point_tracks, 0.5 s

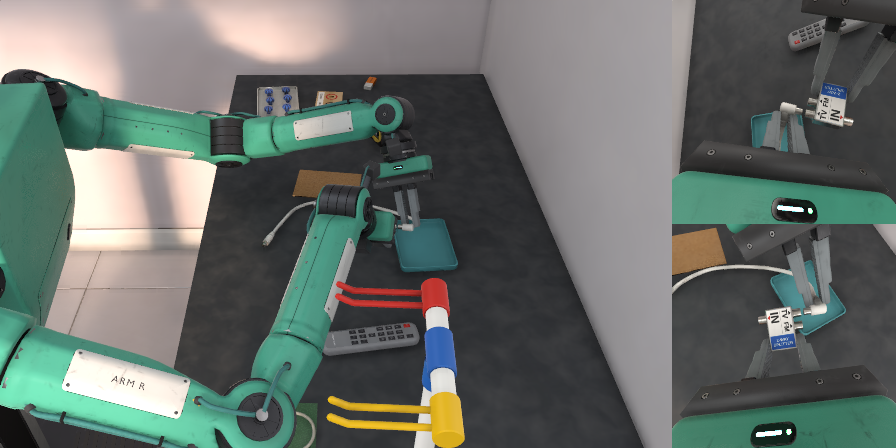R 77 31 1209, 31 28 91, 94 6 -33, 34. L 144 -4 1235, 17 98 4, -92 15 36, 11. Camera 1651, 1 -77 -64
0: (358.1, 221.6, 1.099)
1: (361.8, 238.3, 1.218)
2: (389.2, 240.2, 1.200)
10: (399.3, 159.5, 1.230)
11: (402.1, 221.9, 1.241)
12: (417.3, 219.6, 1.230)

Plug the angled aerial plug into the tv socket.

0: (358.1, 221.6, 1.099)
1: (370.3, 238.8, 1.212)
2: (380.5, 239.5, 1.205)
10: (394.9, 159.1, 1.234)
11: (400.4, 220.9, 1.242)
12: (410.3, 219.4, 1.235)
